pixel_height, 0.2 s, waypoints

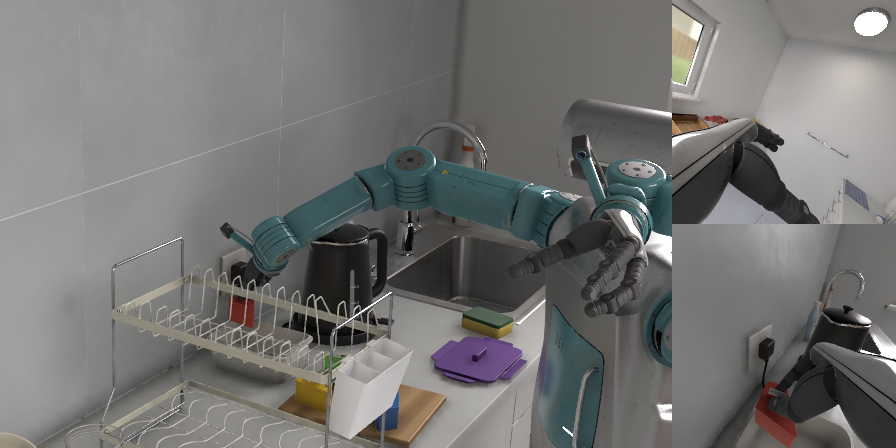R -132 813 2006, -47 85 23, 43 0 90, 0, tips 15 36 124, 16 58 126, 7 45 63. L 237 392 1032, -82 34 -46, -45 13 88, 96, tips 15 12 123, 21 -106 124, 4 -106 125. Base. Camera 956, 2 32 95, 100 -5 0

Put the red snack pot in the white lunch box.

R245295132499507499501t501512496i502488496m500500500 L554281564 B500500500
